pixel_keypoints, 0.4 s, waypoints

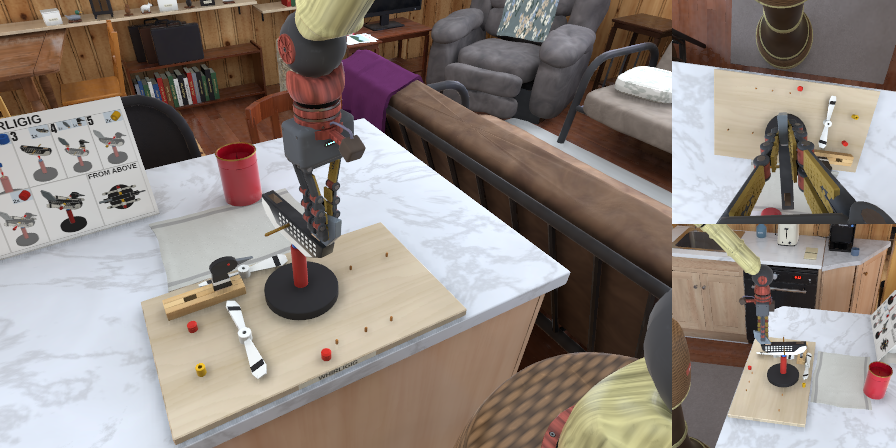R -19 -3 736, 3 79 61, -80 39 -46, 13. Base. Camera 692, -2 -80 -60

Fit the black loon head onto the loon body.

R483397500500486506474505494 B500500500
